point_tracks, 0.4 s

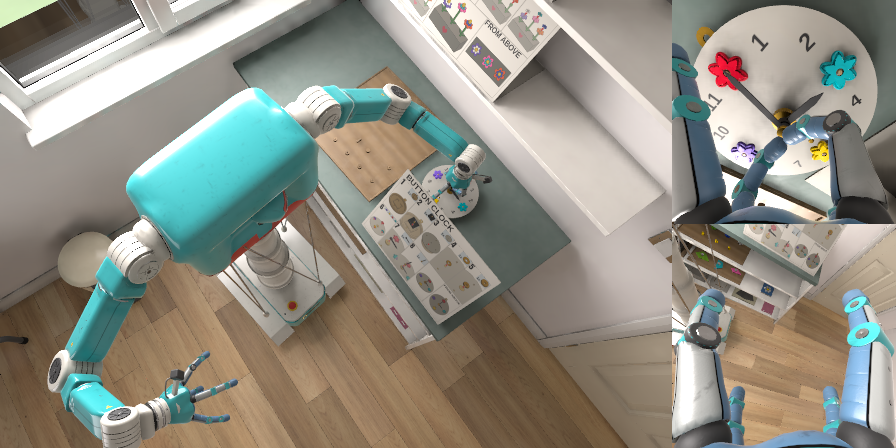R -273 367 1047, 65 -14 75, 34 93 -12, 126, tips 0 -73 123, 72 0 123, 0 72 123, -72 0 123. L 401 -126 1593, -1 32 95, 53 80 -27, 1, tips 0 8 109, 94 0 110, 0 -6 109, -96 0 109. Base. Camera 2346, 1 -32 -95
0: (165.3, 408.8, 0.957)
1: (204.4, 354.3, 1.056)
2: (224.1, 417.4, 1.038)
3: (0.000, -0.073, 0.123)
4: (0.072, 0.000, 0.123)
5: (0.000, 0.072, 0.123)
6: (-0.072, 0.000, 0.123)
10: (461.0, 171.6, 1.479)
11: (453.5, 188.8, 1.590)
12: (449.9, 184.1, 1.596)
13: (0.000, 0.008, 0.109)
14: (0.094, 0.000, 0.110)
15: (0.000, -0.006, 0.109)
16: (-0.096, 0.000, 0.109)
base: (0.000, 0.000, 0.000)

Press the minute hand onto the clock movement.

0: (165.2, 408.8, 0.957)
1: (204.3, 354.2, 1.056)
2: (224.1, 417.3, 1.038)
10: (460.3, 173.1, 1.490)
11: (453.0, 190.7, 1.601)
12: (448.5, 184.8, 1.607)
13: (0.000, 0.009, 0.112)
14: (0.097, 0.000, 0.109)
15: (0.000, -0.010, 0.112)
16: (-0.096, 0.000, 0.108)
